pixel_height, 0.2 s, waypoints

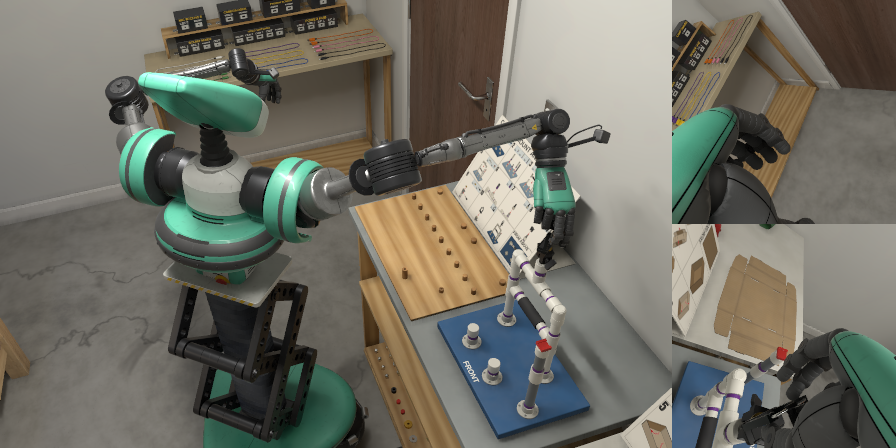R 392 880 935, 0 100 0, -1 0 -100, 34, tips 14 26 124, 21 81 125, 4 69 125, -9 33 67, -20 34 61. L -275 990 1694, 0 100 0, -41 0 -91, 60, tips 15 -9 124, 21 -84 125, 4 -84 125, -13 -85 122, -28 -87 109. Base. Camera 1298, -5 66 75, 100 7 0

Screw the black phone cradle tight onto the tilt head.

R554230418500501500497t503503501i500500500m501499501r500500500l500500500 L269104308500500500499t500500500i500500500m500499500r500500500l500500500 B500500500
